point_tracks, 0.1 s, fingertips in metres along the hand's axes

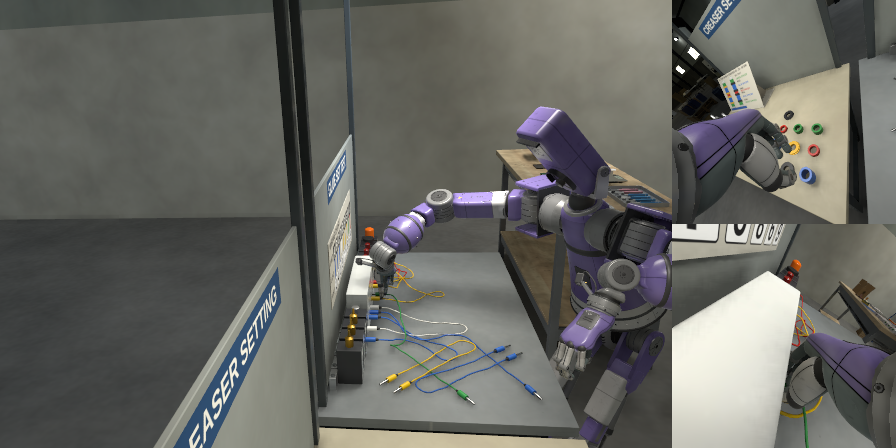R 167 249 1868, 0 94 33, 25 -32 91, 7, tips 14 37 124, 24 59 125, 6 58 125, -10 43 56. L 510 312 1111, 5 95 32, 84 -21 51, 25, tips 15 -27 124, 24 -67 125, 6 -67 125, -10 -40 66. Base. Camera 899, -5 -95 -32
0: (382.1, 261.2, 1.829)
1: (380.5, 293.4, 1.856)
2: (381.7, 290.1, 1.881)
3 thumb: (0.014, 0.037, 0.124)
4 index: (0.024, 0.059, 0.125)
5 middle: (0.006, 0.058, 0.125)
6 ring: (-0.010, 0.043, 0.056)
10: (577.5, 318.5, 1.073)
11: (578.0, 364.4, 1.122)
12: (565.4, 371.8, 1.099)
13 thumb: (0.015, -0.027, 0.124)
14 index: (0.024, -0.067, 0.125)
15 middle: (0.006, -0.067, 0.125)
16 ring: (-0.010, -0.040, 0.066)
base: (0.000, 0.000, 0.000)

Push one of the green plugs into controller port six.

0: (381.2, 261.2, 1.829)
1: (379.6, 292.9, 1.859)
2: (380.6, 290.4, 1.878)
3 thumb: (0.019, 0.066, 0.111)
4 index: (0.021, 0.044, 0.119)
5 middle: (0.005, 0.045, 0.118)
10: (577.3, 318.6, 1.073)
11: (577.9, 364.4, 1.122)
12: (565.2, 371.9, 1.099)
13 thumb: (0.014, -0.027, 0.124)
16 ring: (-0.010, -0.040, 0.065)
